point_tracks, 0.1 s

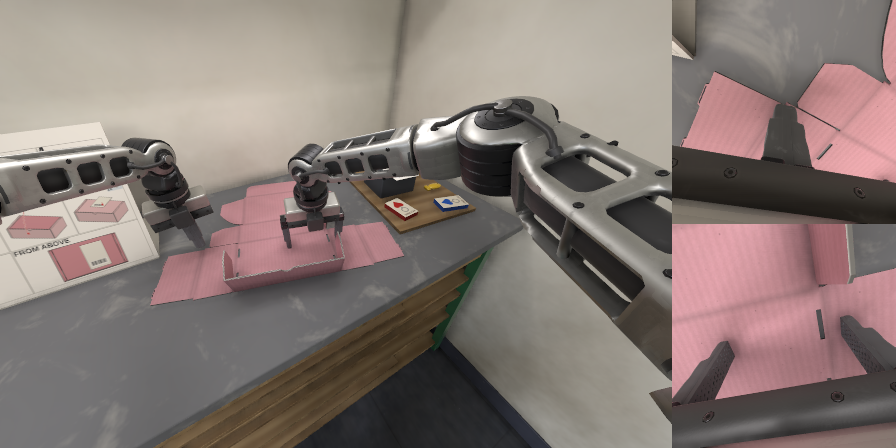R -54 34 599, -3 67 74, 97 -16 19, 108. L -315 39 566, 4 74 67, 84 -39 38, 0. Base. Head -11 39. Camera 1218, 0 -78 -63
0: (310.6, 200.8, 0.510)
1: (286.0, 241.8, 0.587)
2: (338.1, 232.8, 0.611)
10: (172.8, 197.7, 0.486)
11: (202.3, 238.4, 0.570)
12: (193.1, 242.0, 0.563)
base: (0.000, 0.000, 0.000)
head: (-0.200, 0.679)

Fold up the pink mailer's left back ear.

0: (308.2, 208.6, 0.521)
1: (287.0, 248.4, 0.601)
2: (338.5, 237.6, 0.620)
10: (178.1, 195.1, 0.516)
11: (203.2, 234.4, 0.600)
12: (194.3, 235.9, 0.595)
base: (0.000, 0.000, -0.001)
head: (-0.198, 0.680)
